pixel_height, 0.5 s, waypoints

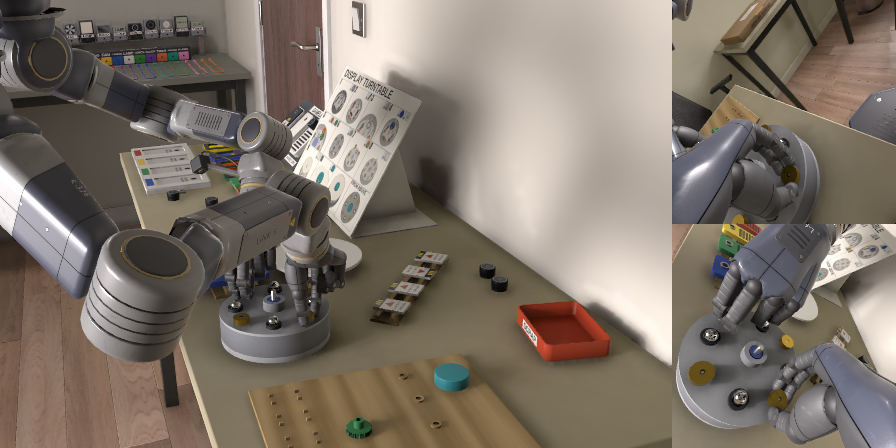R -54 533 1021, 0 100 -1, 16 1 99, 15, tips 16 32 124, 24 63 125, 6 61 124, -10 40 60, -21 40 54. L -151 532 1109, 0 100 1, 15 0 99, 15, tips 14 -32 124, 24 -63 125, 6 -61 124, -9 -40 60, -20 -39 54. Base. Camera 596, -1 36 93, 100 2 0

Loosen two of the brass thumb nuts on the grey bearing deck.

R307311063501393500485t500514495i499492497m500495498r500501496l500501497 L244286063500394500485t503486495i499509497m500504498r499499497l500499498 B500500500
